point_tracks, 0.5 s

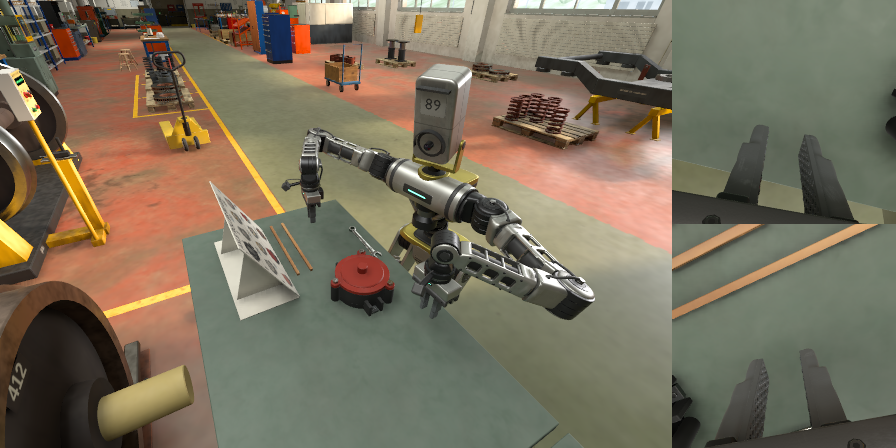R -91 -26 1158, 0 82 58, -29 -56 78, 26. L 244 222 814, 0 82 57, -51 -49 71, 26. Base. Camera 774, 0 -82 -58
0: (309.3, 187.6, 1.088)
1: (312.1, 219.3, 1.140)
2: (309.3, 212.7, 1.176)
10: (436.6, 274.6, 0.745)
11: (421.8, 301.8, 0.830)
12: (434.2, 313.8, 0.798)
base: (0.000, 0.000, 0.000)

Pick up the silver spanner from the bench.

0: (309.3, 187.6, 1.089)
1: (312.1, 219.3, 1.140)
2: (309.3, 212.7, 1.176)
10: (436.6, 274.5, 0.745)
11: (421.8, 301.8, 0.830)
12: (434.3, 313.8, 0.798)
base: (-0.034, 0.001, -0.049)
